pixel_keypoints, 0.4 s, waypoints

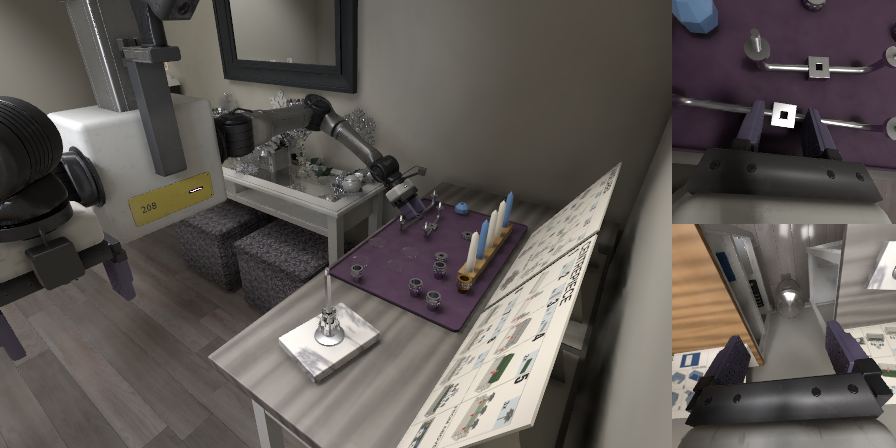R -276 90 389, 2 87 48, 62 -39 68, 94. L 260 -41 1229, 57 82 -5, -61 39 -68, 46. Base. Camera 593, -2 -88 -48

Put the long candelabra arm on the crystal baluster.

L556436500576482513579479487
